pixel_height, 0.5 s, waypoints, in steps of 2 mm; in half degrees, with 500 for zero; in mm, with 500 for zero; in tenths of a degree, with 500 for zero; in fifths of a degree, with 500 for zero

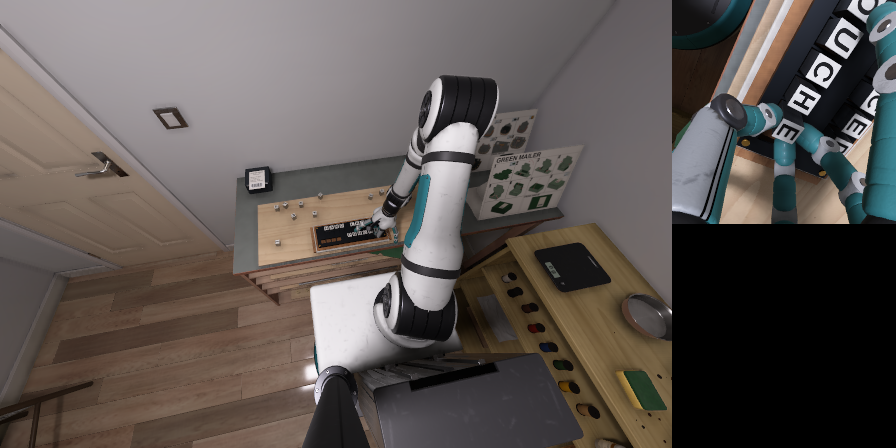R 181 868 470, -15 99 -1, 23 4 97, 14, tips 0 -15 146, 89 -29 145, 10 13 147, -8 12 146, -89 -29 145. Base. Head -10 60. Camera 1748, 0 87 50, 100 0 0

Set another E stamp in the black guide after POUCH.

R376229438500500500502t500499500i500500500m500501500r500501500l500500500 E499500
